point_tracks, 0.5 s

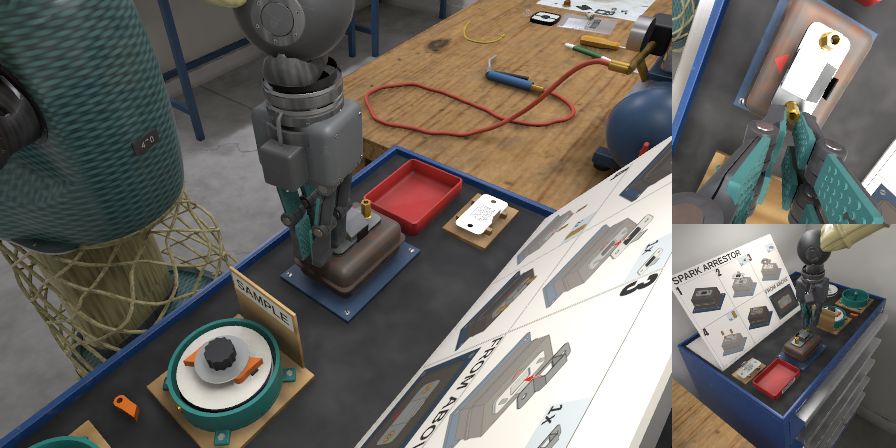R -17 12 510, 6 75 66, 86 30 -42, 9. Camera 438, -5 -74 -67
0: (307.5, 132.1, 0.430)
1: (306.7, 230.1, 0.516)
2: (331.0, 239.1, 0.504)

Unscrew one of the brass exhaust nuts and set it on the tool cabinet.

0: (318.1, 135.0, 0.428)
1: (318.7, 236.9, 0.509)
2: (338.4, 236.5, 0.507)
